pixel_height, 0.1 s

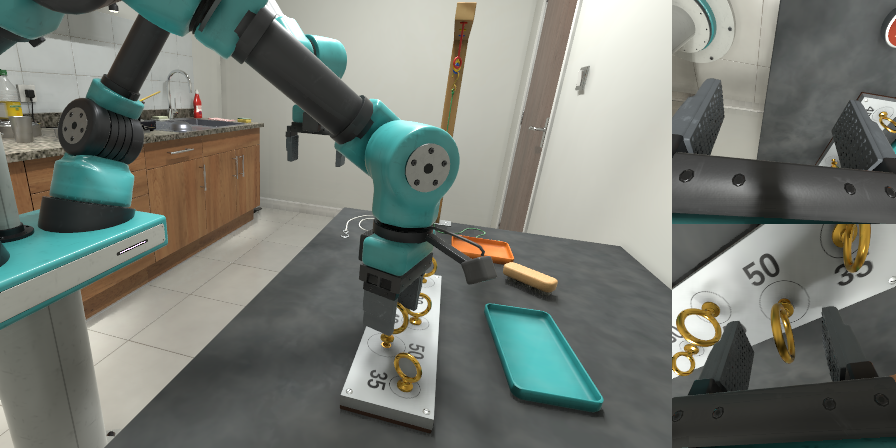R 87 254 422, 0 100 1, -57 1 -82, 60. L -34 130 800, 0 100 0, 96 0 -27, 94. Camera 331, 2 33 95, 100 -6 0

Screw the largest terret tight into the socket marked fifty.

R391305079500452500500 L315156200
